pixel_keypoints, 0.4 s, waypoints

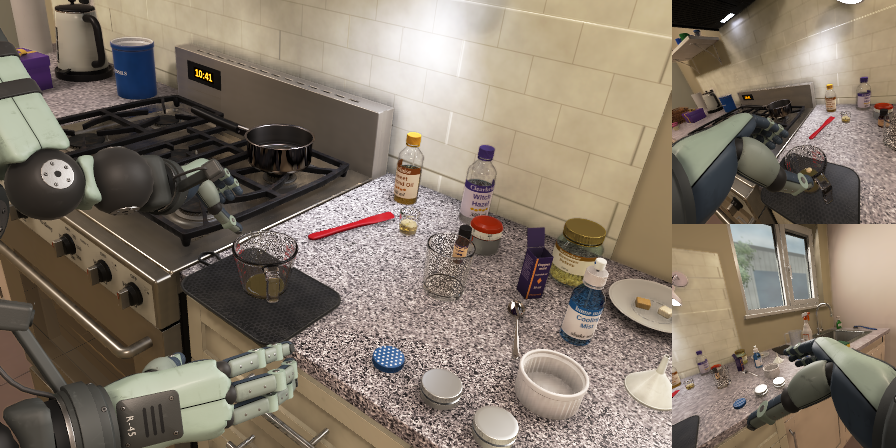R -89 113 481, 24 -6 97, 96 -10 -25, 81, tips 13 -10 103, 18 89 104, 3 90 105, -11 90 102. L -138 -22 779, 54 54 65, 16 69 -71, 58, tips 13 -3 105, 18 -75 106, 3 -75 105, -10 -75 102. Camera 581, 7 -87 -49

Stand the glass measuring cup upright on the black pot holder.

done
